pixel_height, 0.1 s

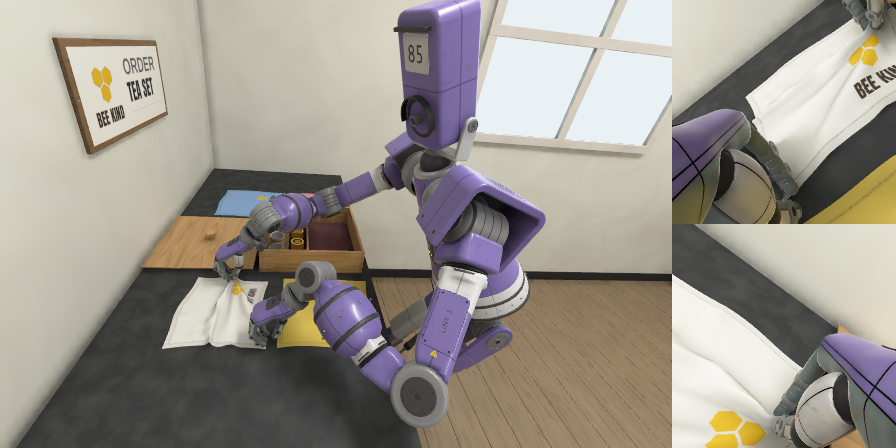R -249 612 718, 2 100 0, -100 2 -7, 0, tips 11 46 122, 16 57 126, 4 59 123, -12 54 122. L -104 626 534, 2 100 0, 100 -2 7, 6, tips 15 -35 124, 21 -55 124, 4 -58 126, -12 -59 122. Base. Camera 648, 5 49 87, 100 -10 0

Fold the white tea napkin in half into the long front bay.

R231277036t507523488i503480492m501498499r500500500 L263328039500500500501t500500500i500497501m500500500r500500500 B500500500
